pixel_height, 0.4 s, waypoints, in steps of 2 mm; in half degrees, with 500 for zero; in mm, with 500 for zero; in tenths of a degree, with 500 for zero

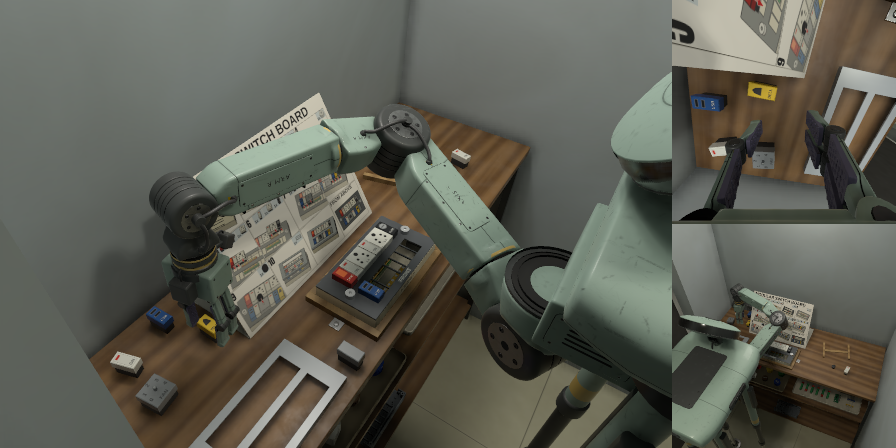R -198 665 464, -2 100 -5, 92 0 -39, 55. Base. Camera 1566, 1 69 73, 100 -1 0

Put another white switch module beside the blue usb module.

R114340442506487498500
